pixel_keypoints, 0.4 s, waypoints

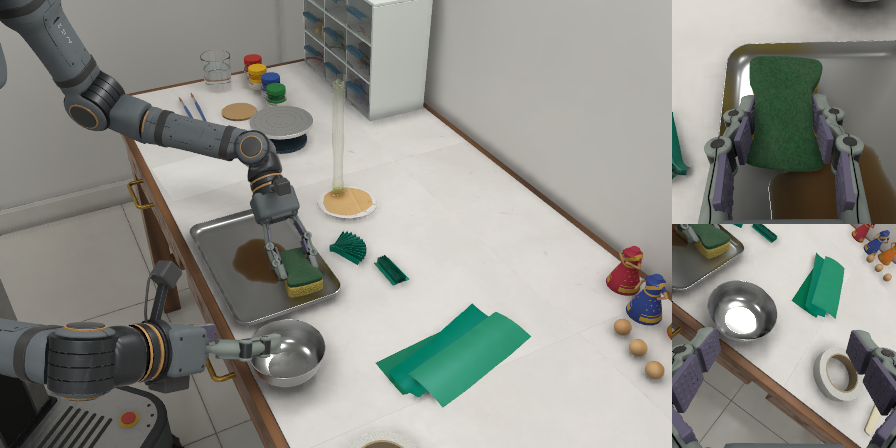R -117 146 857, 60 3 80, 80 1 -61, 106. L -72 76 1205, 34 93 -15, -90 27 -35, 47. Camera 825, 0 -79 -61

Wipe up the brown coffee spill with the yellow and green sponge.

R334684500 L419432555424524558453511555
